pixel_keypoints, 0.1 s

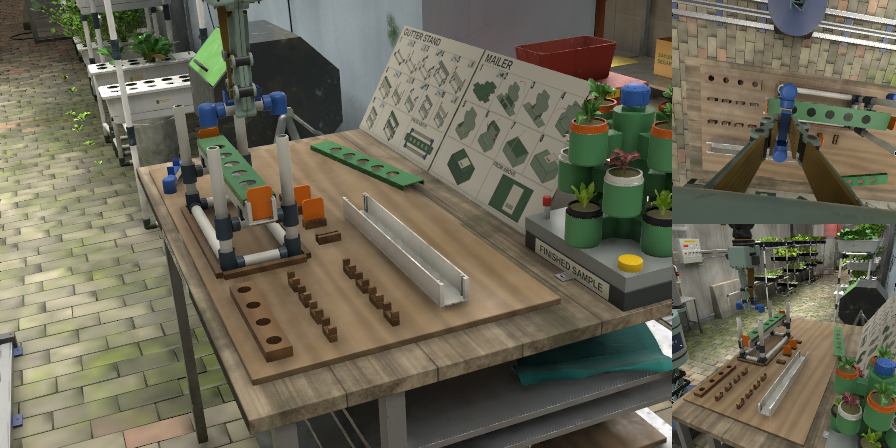R -155 -204 1309, 7 91 41, -35 -36 86, 20. Base. Camera 628, -7 -92 -39

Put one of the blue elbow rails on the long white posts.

R399227500409338505406334492
